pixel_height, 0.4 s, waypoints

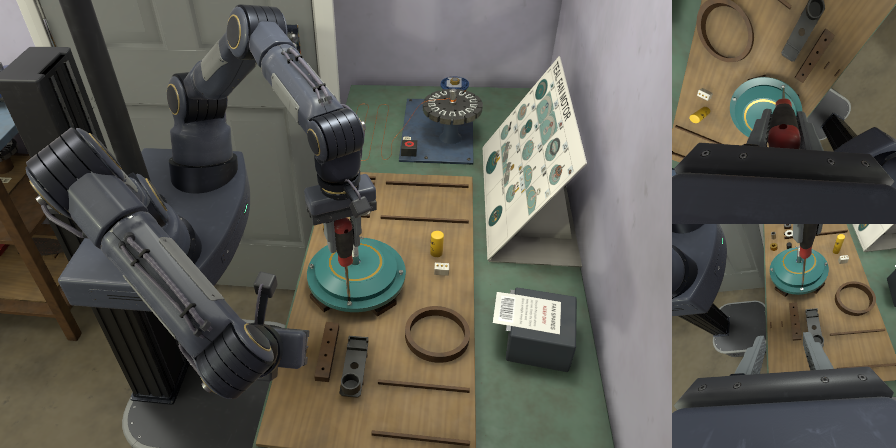R -129 746 594, 12 71 70, 99 0 -16, 50. L -35 748 803, 0 100 0, -96 0 -29, 33. Base. Camera 958, -4 66 75, 100 6 0

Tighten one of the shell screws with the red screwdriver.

R282337212500500500500 L342241210500397500467 B500500500
